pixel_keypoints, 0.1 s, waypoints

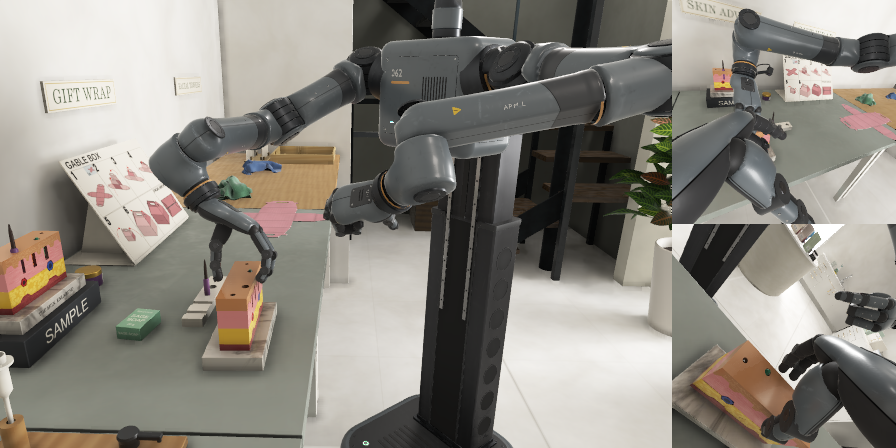R -168 87 846, 0 100 5, 100 0 1, 62, tips 16 7 124, 27 86 125, 6 86 125, -16 85 121. L 39 -3 829, 11 45 89, 99 5 -15, 69, tips 17 12 122, 29 -103 124, 6 -43 75, -13 -40 66. Base. Camera 471, 1 -95 -30

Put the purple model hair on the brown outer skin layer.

R408421494385522511433523501t500499500i500500500m500500500r500500500 L515441501540497502502494499t500485501i498518493m500500500r500500500 B500500500
